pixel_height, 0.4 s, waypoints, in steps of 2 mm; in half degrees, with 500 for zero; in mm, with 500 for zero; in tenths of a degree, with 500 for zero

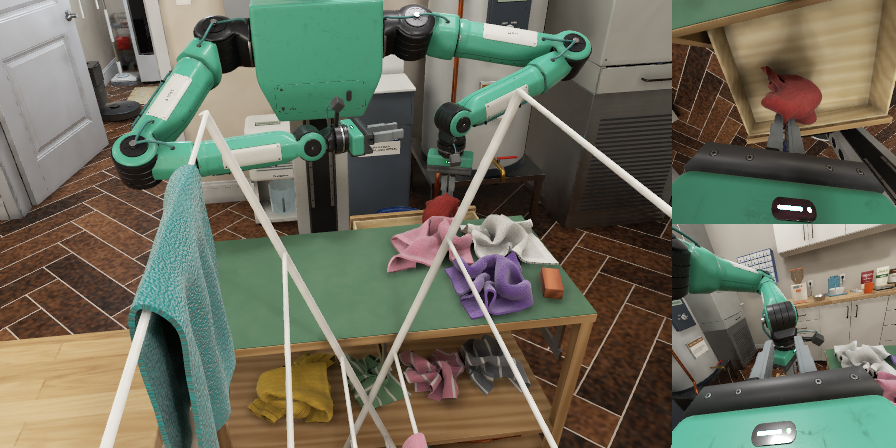R 121 483 1192, 96 0 26, 26 1 -96, 30. L 266 688 1241, 0 100 0, -97 0 26, 4. Base. Camera 1531, -2 53 85, 100 4 0

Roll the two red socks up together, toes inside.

R394130524 L446194421500500500496 B500500500
